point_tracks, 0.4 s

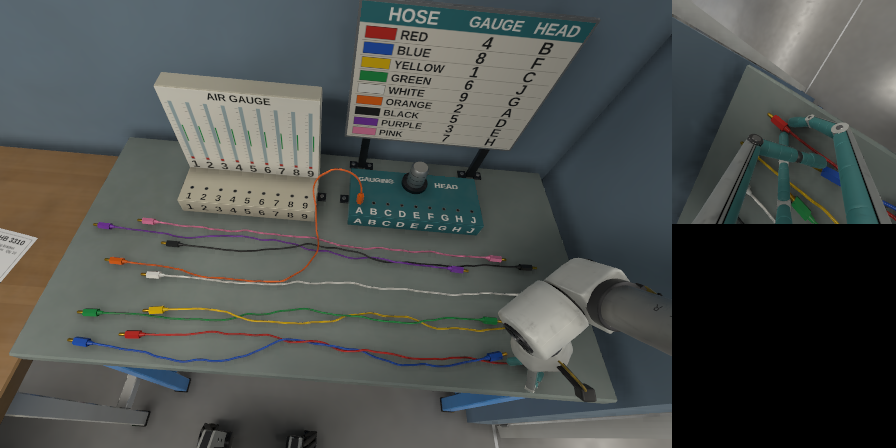R 403 276 657, 46 51 73, -88 20 42, 42, tips 0 53 154, 13 7 200, -13 7 200. Base. Camera 692, 6 -53 -84
0: (539.9, 349.9, 0.570)
1: (559.6, 364.0, 0.644)
2: (523.2, 364.6, 0.670)
3: (0.000, 0.053, 0.154)
4: (0.013, 0.007, 0.200)
5: (-0.013, 0.007, 0.200)
base: (0.000, 0.000, 0.000)

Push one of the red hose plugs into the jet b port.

0: (539.1, 350.5, 0.573)
1: (555.6, 364.5, 0.649)
2: (525.0, 364.9, 0.671)
3: (0.000, 0.054, 0.154)
4: (-0.006, -0.004, 0.193)
5: (0.006, -0.003, 0.194)
